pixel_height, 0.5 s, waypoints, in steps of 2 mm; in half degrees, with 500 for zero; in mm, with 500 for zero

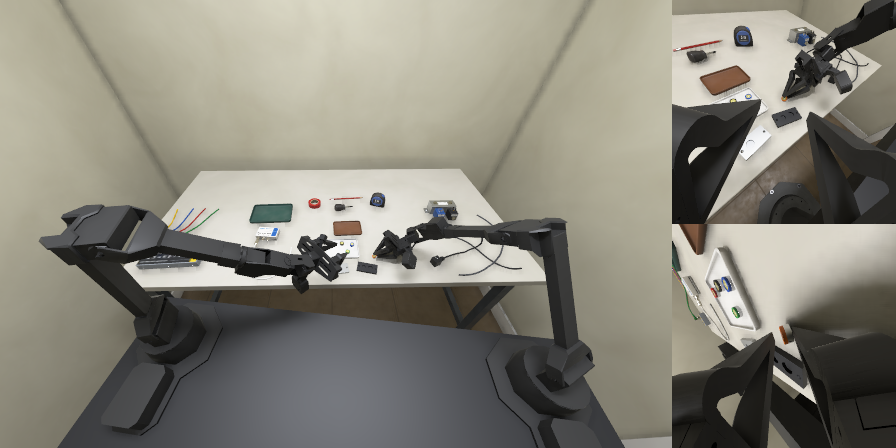R 161 691 550, -74 67 2, 67 74 -4, 18. L 10 527 436, 64 47 61, 67 5 -74, 45. Camera 1511, 0 69 72, 100 0 0

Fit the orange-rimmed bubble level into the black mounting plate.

R379253412501500500500 L338250492499500499500
